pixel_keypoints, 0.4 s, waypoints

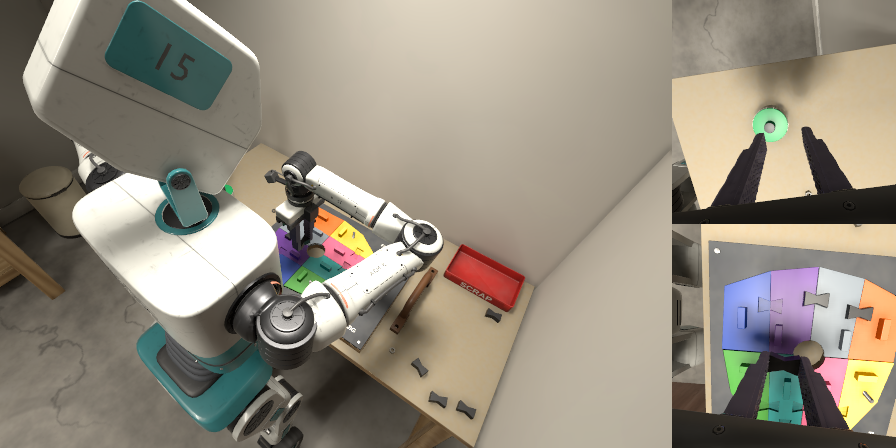R -92 45 963, -5 65 76, 63 -57 52, 37. L -370 -201 1121, -5 64 76, 58 -60 55, 46. Base. Camera 882, 5 -64 -76

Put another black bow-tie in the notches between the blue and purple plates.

R440487544438536543449521538 L376358500392398500377413500
